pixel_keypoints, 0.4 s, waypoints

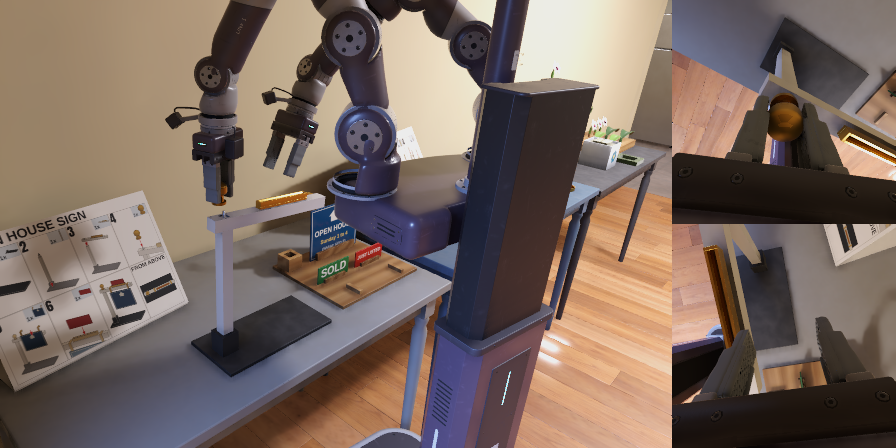R -127 -128 1194, -36 93 8, -72 -33 61, 60. L -224 -59 1019, -7 91 40, 41 -34 85, 31. Base. Camera 746, 6 -91 -40

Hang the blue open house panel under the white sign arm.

R476344580471420580447406580 L384361502389450490383454516 B500500500
